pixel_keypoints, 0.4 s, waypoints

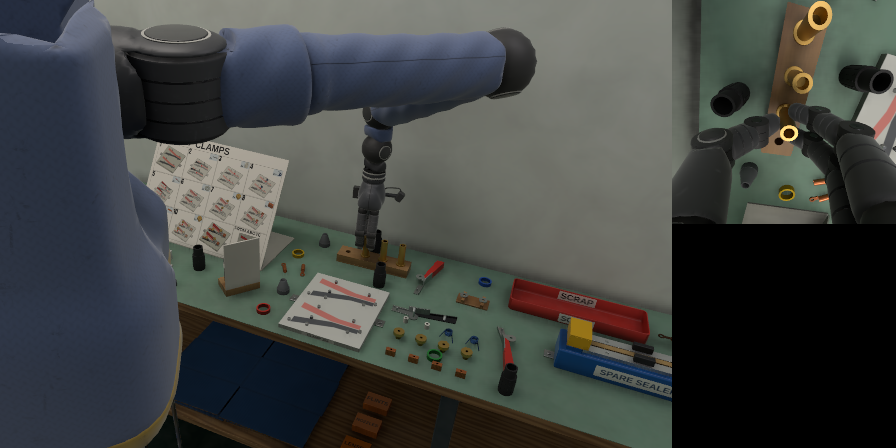R 84 45 1535, -7 89 45, -20 43 -88, 6, tips 0 -15 177, 15 14 179, -15 13 179. Base. Camera 863, 6 -87 -49

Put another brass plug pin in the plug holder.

R534460498530518496530522501t500511495i500490496m500491496 B500500500
